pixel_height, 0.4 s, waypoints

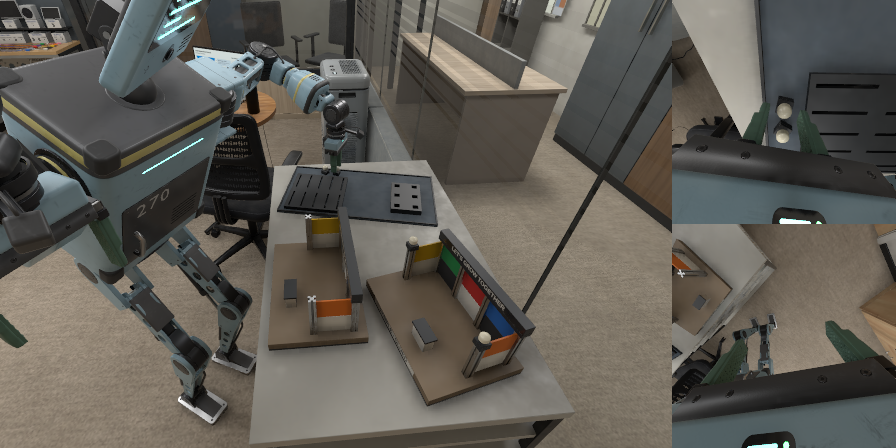R -295 305 250, 1 100 1, -42 1 -91, 110. L 5 657 1143, 0 100 0, -35 0 -94, 39. Base. Camera 699, 0 63 77, 100 -1 0

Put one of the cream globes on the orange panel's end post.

R069290393499500501500 L335169025500501500500 B500500500
